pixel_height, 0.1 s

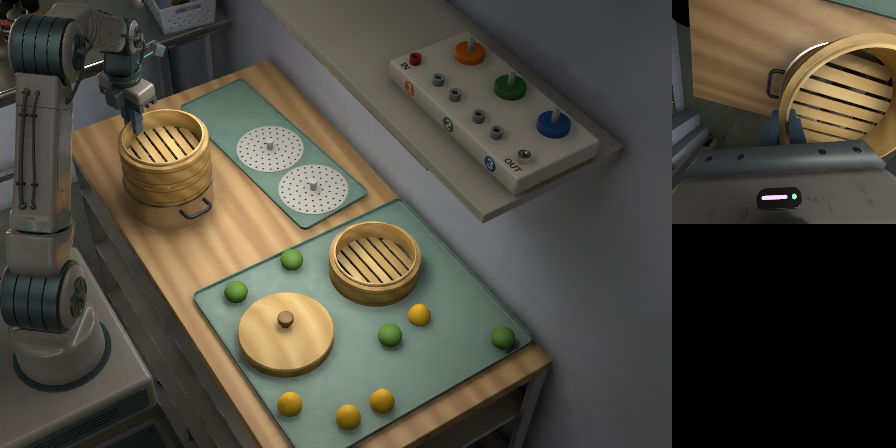R -388 1276 1435, 0 100 1, 81 1 -58, 11. Base. Camera 1442, 1 74 68, 100 -2 0

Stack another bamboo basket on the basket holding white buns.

R133124166500500500517 B500500500
